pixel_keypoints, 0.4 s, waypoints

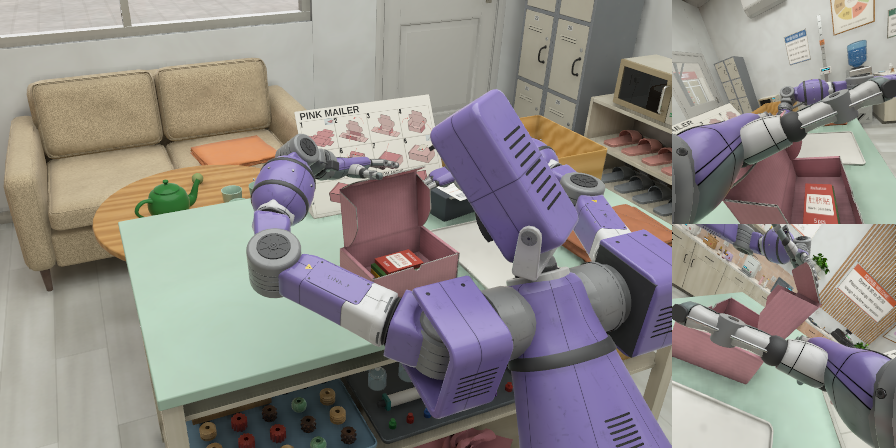R 256 -36 1655, -26 88 41, -93 -12 -34, 96, tips 122 3 33, 27 141 99, 4 151 104, -13 83 123. L 85 -57 1441, 48 77 41, -57 64 -51, 96, tips 122 -1 32, 26 -142 99, 4 -151 105, -18 -143 100. Base. Camera 1679, -1 -88 -48

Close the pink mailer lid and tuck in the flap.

R580427479584495481546490473t500498499m500500500r500498498 L513407499525497499553449499t500500499i501500499m500500500r500500500 B500500500
